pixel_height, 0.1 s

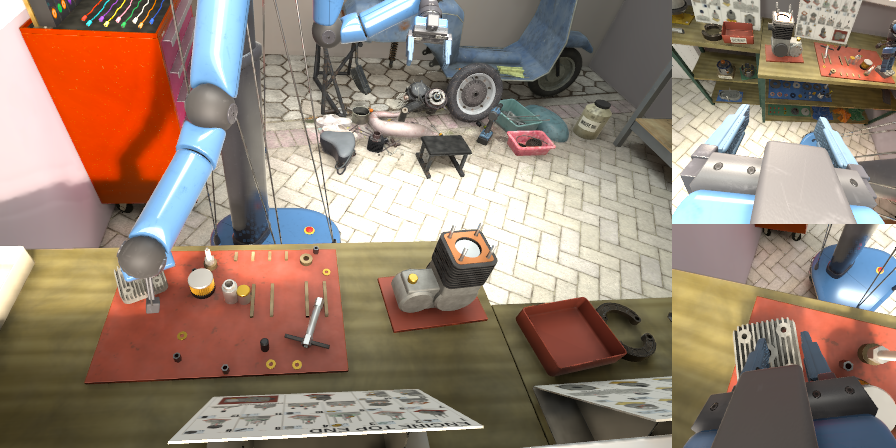R -358 756 554, -29 81 51, 87 0 50, 47. L 300 486 1114, -3 54 -84, -100 0 4, 94. Base. Camera 803, 6 72 69, 100 -8 0

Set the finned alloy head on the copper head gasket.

R150265048499500500460 L427060317 B500500500
